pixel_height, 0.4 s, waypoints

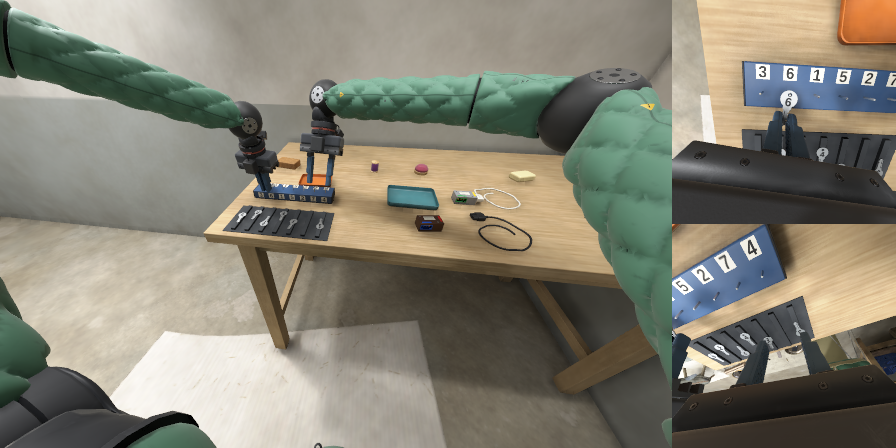R -48 296 582, -11 93 -36, 95 0 -30, 45. L -224 350 639, 4 99 14, 95 1 -31, 7. Camera 405, 0 62 79, 100 0 0

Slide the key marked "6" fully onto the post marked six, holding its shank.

R318179109 L266189044500500500493
